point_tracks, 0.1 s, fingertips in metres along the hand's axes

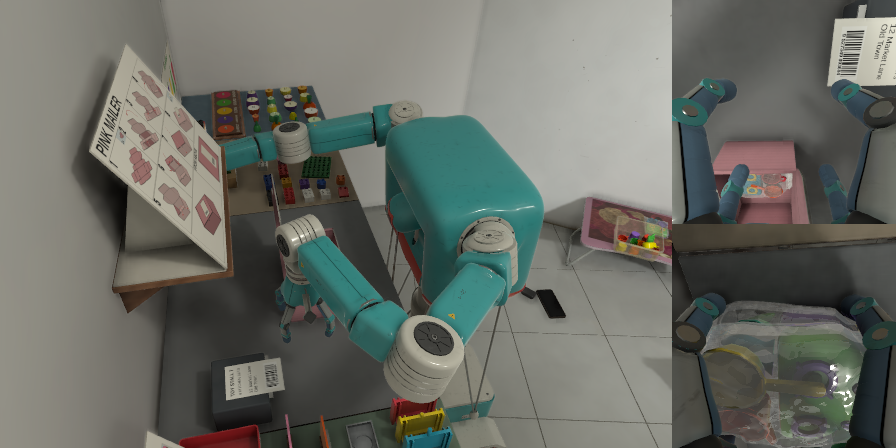R -409 26 1410, -7 81 59, 81 39 -44, 117, tips 0 -66 123, 65 0 123, 0 65 123, -65 0 123. L -62 189 977, -1 77 64, -56 52 -64, 100, tips 0 56 123, 57 0 123, 0 -57 123, -57 0 123. Base. Camera 1721, 0 -77 -64
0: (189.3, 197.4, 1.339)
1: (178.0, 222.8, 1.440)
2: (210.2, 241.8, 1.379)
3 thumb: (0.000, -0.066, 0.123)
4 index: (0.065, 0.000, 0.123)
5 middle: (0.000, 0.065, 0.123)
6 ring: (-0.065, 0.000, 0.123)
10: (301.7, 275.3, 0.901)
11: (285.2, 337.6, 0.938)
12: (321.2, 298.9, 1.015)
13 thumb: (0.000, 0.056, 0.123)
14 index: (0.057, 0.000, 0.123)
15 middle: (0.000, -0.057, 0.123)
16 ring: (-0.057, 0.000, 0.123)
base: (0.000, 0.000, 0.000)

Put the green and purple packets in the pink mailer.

0: (189.3, 197.5, 1.339)
1: (181.1, 224.7, 1.434)
2: (206.9, 239.9, 1.386)
3 thumb: (0.000, -0.055, 0.125)
4 index: (0.046, 0.000, 0.125)
5 middle: (0.000, 0.047, 0.125)
6 ring: (-0.047, 0.000, 0.125)
10: (301.7, 275.3, 0.901)
11: (285.2, 337.6, 0.939)
12: (321.2, 299.0, 1.015)
14 index: (0.056, 0.000, 0.123)
15 middle: (0.000, -0.056, 0.123)
16 ring: (-0.056, 0.000, 0.124)
